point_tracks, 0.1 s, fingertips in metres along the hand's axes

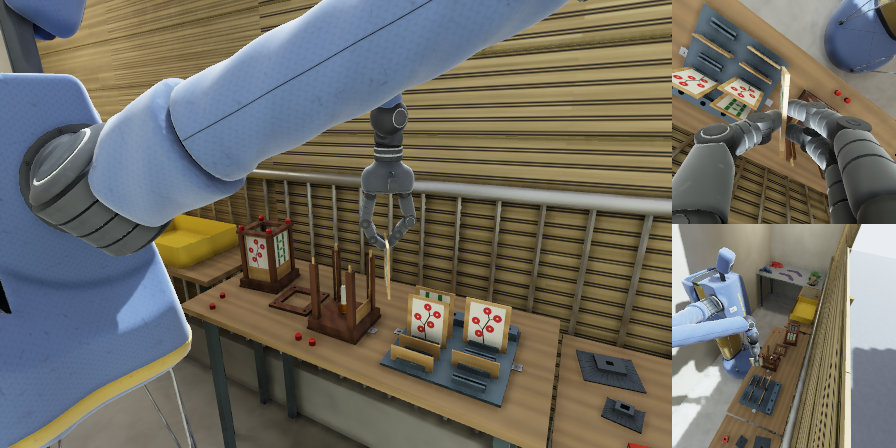R 113 33 846, 3 94 34, -100 1 5, 0, tips 0 -12 176, 15 11 178, -15 10 178. Base. Camera 595, -4 -95 -31
0: (386.4, 185.6, 0.805)
1: (389.7, 237.6, 0.845)
2: (380.8, 237.7, 0.846)
3 thumb: (0.000, -0.012, 0.176)
4 index: (0.015, 0.011, 0.178)
5 middle: (-0.015, 0.010, 0.178)
base: (0.000, 0.000, 0.000)

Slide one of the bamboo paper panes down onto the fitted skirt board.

0: (376.4, 174.0, 0.832)
1: (379.6, 225.2, 0.870)
2: (371.0, 224.8, 0.874)
3 thumb: (0.000, 0.002, 0.170)
4 index: (0.015, 0.000, 0.173)
5 middle: (-0.015, 0.000, 0.173)
